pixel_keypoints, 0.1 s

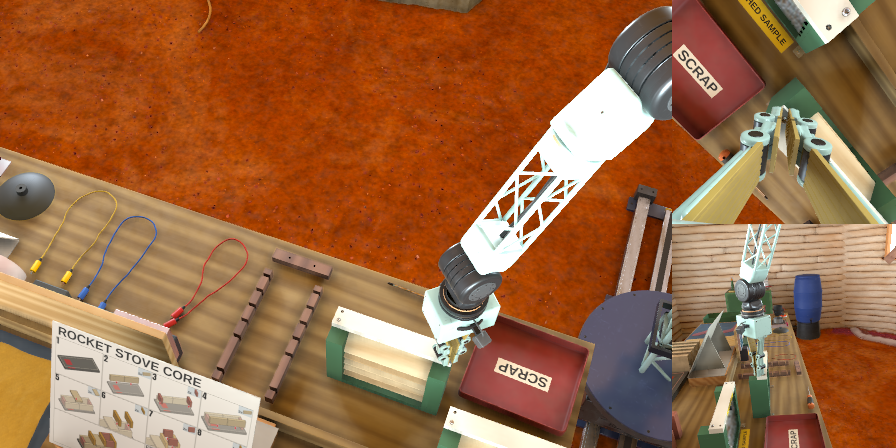R 232 267 1723, 0 55 84, -94 29 -19, 6. Base. Camera 1822, 0 -55 -84

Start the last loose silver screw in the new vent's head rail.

R617653501615691499606691502 B500500500
